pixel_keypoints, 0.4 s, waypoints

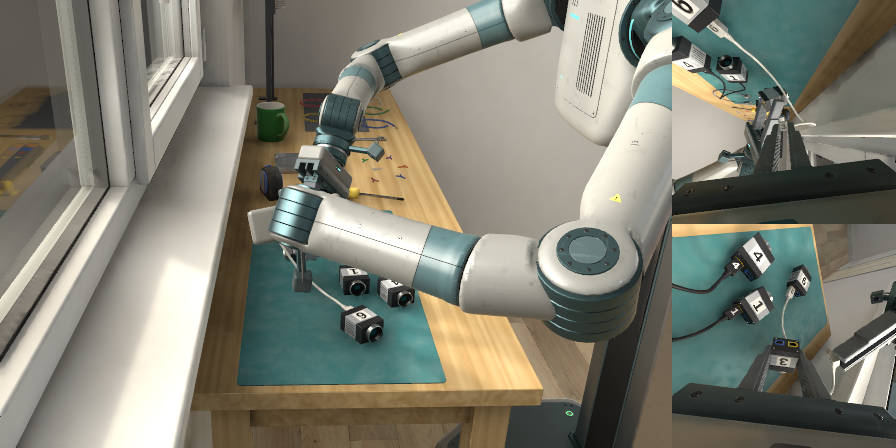R -55 41 1199, -25 92 -29, -41 -37 -83, 44. L -74 -7 1117, -13 0 99, -97 20 -12, 14. Base. Camera 611, 3 -91 -42

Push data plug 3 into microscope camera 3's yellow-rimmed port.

R478456508484547463457529489 L463501502453465497465461494 B500500500
